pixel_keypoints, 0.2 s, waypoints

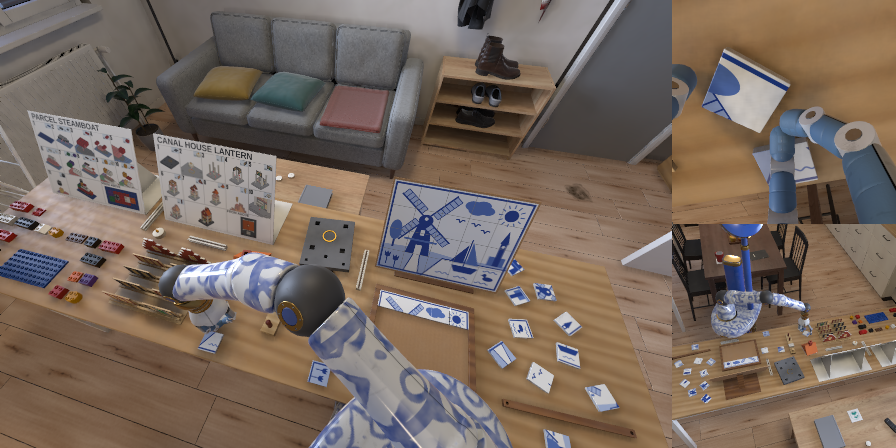R -314 266 750, -1 58 81, 50 70 -50, 41, tips 0 -71 146, 6 2 145, -7 3 146. Base. Head 45 54. Camera 790, 0 -59 -81

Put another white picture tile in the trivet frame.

R371623512385634505389655516t500499500i497500499m502500499 B500499500 E499500
